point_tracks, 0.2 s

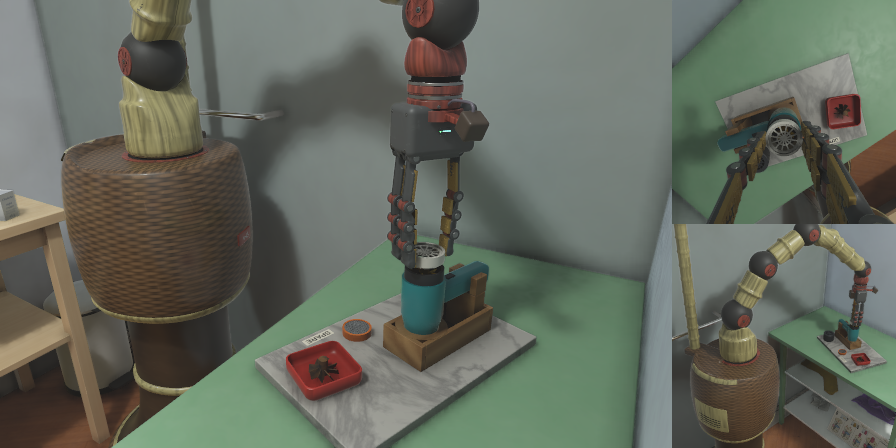R 117 25 627, 1 93 36, -93 14 -34, 50. Camera 432, -2 -93 -36
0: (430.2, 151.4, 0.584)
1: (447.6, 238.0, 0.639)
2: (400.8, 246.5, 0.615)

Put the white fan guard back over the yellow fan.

0: (430.2, 158.2, 0.586)
1: (446.8, 244.0, 0.641)
2: (402.0, 252.4, 0.619)
